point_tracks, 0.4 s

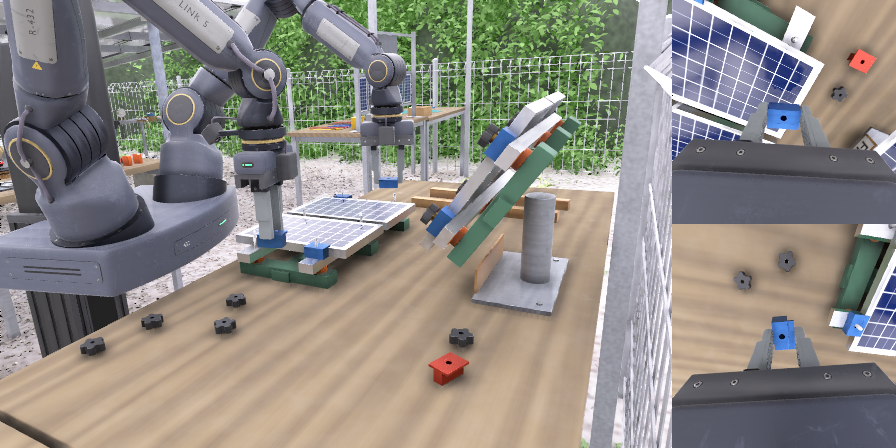R -99 5 763, 5 96 28, 29 -28 91, 26. L 115 -101 1086, 5 96 28, 99 0 -17, 39. Base. Camera 362, -5 -96 -29
0: (263.1, 148.1, 0.729)
1: (264.0, 230.9, 0.742)
2: (276.4, 222.2, 0.784)
10: (386.2, 120.7, 1.052)
11: (401.3, 176.3, 1.081)
12: (373.9, 176.8, 1.092)
base: (0.000, 0.000, 0.000)

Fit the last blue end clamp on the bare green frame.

0: (249.9, 122.8, 0.820)
1: (253.8, 195.1, 0.846)
2: (260.2, 192.4, 0.863)
10: (392.3, 114.4, 1.122)
11: (397.6, 167.1, 1.152)
12: (389.5, 166.8, 1.161)
